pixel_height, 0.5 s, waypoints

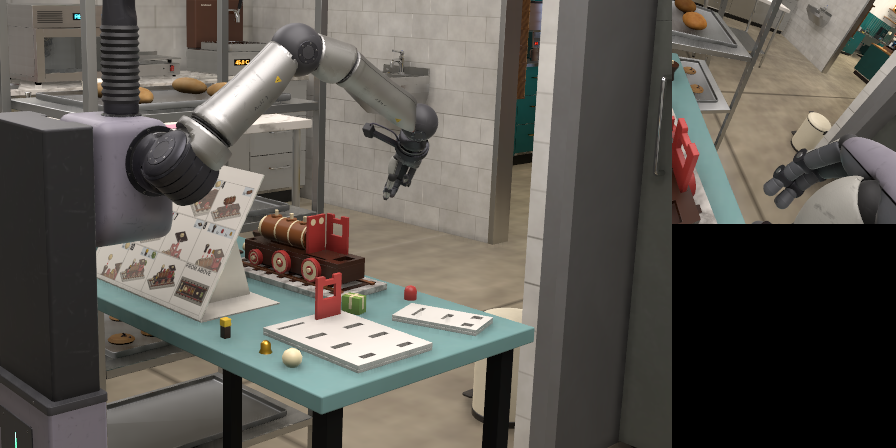R 114 395 2026, -33 94 12, 25 -4 97, 19, tips 13 23 105, 20 55 105, 6 55 105, -9 34 55. Base. Camera 615, 1 22 97, 100 -2 0

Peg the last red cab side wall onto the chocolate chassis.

R346214203500419492499t500501500m500500500r500500499 B500500500
